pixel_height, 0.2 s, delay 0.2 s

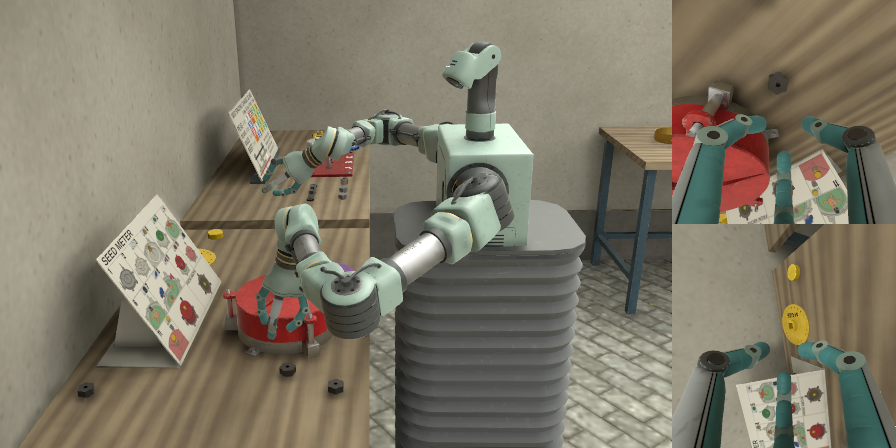R -206 609 1854, -78 58 25, 32 71 -63, 38, tips 0 -27 147, 23 14 146, -23 13 146. L -149 734 1281, -24 97 0, -17 -4 -98, 47, tips 0 32 147, 28 -16 147, -28 -16 147. Base. Camera 844, -1 37 93, 100 3 0

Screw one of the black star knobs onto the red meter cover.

R269185235500500500499t500500499i500500500m500500500 L285344072504463473501t500500500i500500500m500500500 B500500500
